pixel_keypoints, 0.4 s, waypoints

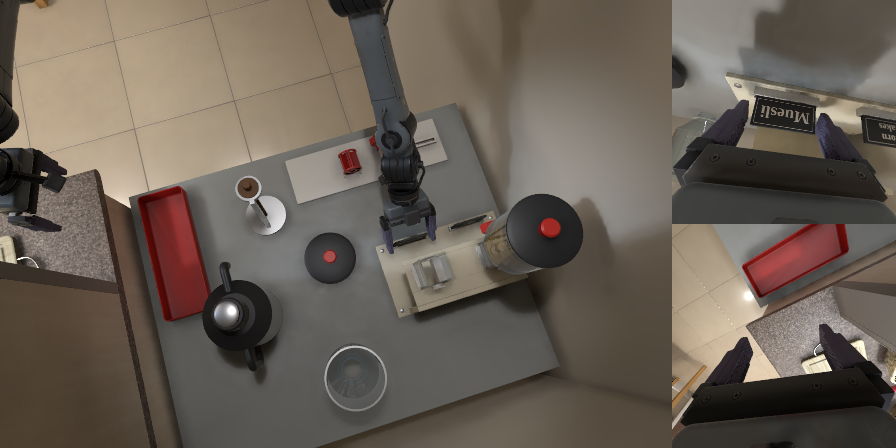R -503 -45 810, 1 22 97, 4 97 -22, 94. L 177 38 1082, 20 78 59, 95 -30 7, 94. Base. Camera 1111, 0 -21 -98

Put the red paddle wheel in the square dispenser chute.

R170429500 L561431473590484478545505478 B500500500
